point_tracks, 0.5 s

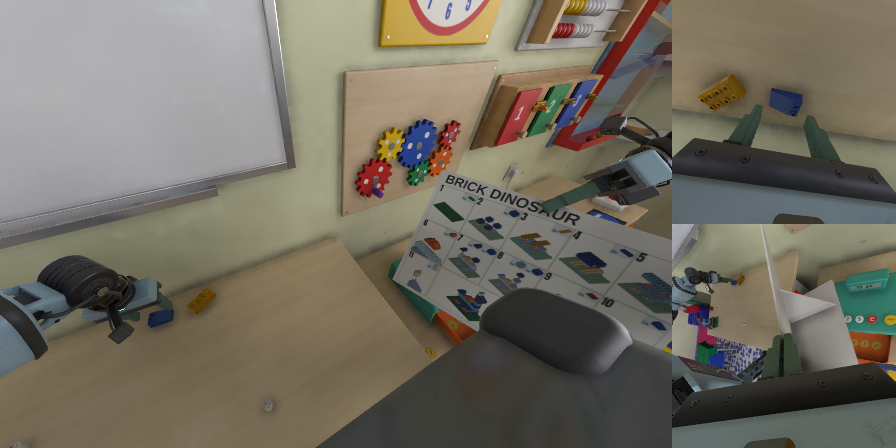R 400 -34 418, -72 46 52, 56 -6 83, 3. L -449 211 546, -11 55 82, -92 26 -30, 59. Base. Camera 565, 0 -76 -65
0: (641.5, 167.0, 0.356)
1: (550.7, 204.6, 0.408)
2: (547.9, 204.7, 0.427)
10: (116.6, 295.3, 0.447)
11: (131.5, 315.8, 0.534)
12: (169.2, 303.5, 0.557)
base: (0.000, 0.000, 0.000)

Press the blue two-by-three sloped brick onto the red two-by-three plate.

0: (641.9, 166.9, 0.355)
1: (551.0, 204.5, 0.409)
2: (548.5, 204.6, 0.426)
10: (127.8, 303.2, 0.470)
11: (140.2, 321.7, 0.557)
12: (176.0, 309.4, 0.581)
